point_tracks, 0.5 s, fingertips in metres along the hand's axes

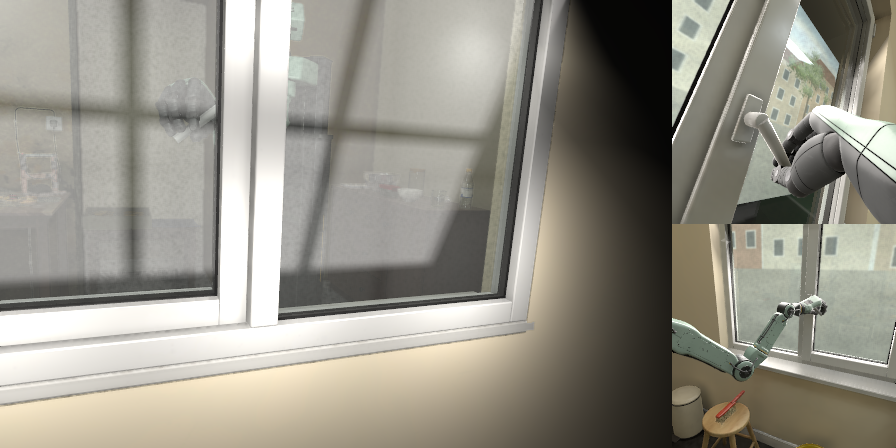R -258 -171 836, 9 72 -69, -28 -65 -71, 3, tips 21 43 148, 28 60 148, 6 68 148, -16 63 144. Camera 1102, 6 -98 -17
0: (197.9, 91.9, 0.918)
1: (193.6, 132.2, 0.844)
2: (187.3, 122.2, 0.828)
3 thumb: (0.021, 0.043, 0.148)
4 index: (0.028, 0.060, 0.148)
5 middle: (0.006, 0.068, 0.148)
6 ring: (-0.016, 0.063, 0.144)

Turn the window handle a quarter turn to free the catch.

0: (200.9, 79.2, 0.919)
1: (181.0, 108.9, 0.830)
2: (178.8, 98.1, 0.818)
3 thumb: (0.023, 0.078, 0.132)
4 index: (0.026, 0.049, 0.143)
5 middle: (0.006, 0.062, 0.145)
6 ring: (-0.016, 0.060, 0.143)
